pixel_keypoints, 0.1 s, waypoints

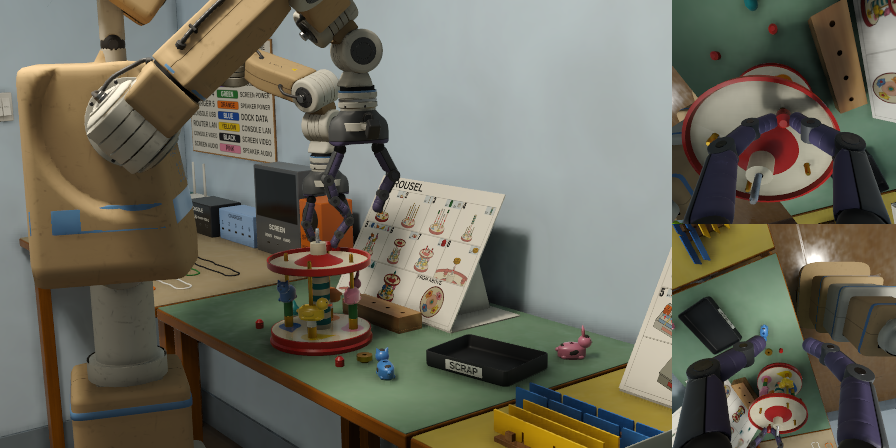R 38 -30 1473, 4 98 19, -97 8 -21, 37, tips 0 -27 145, 0 27 146. L -18 37 1920, 3 98 19, 98 -7 19, 9, tips 0 13 145, 0 -13 145. Base. Camera 1356, -3 -98 -18

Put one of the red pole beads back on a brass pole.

R521355500542468500504472500t500500500i500501500 L488443500495530500485531501t500468480i500545467 B500500500
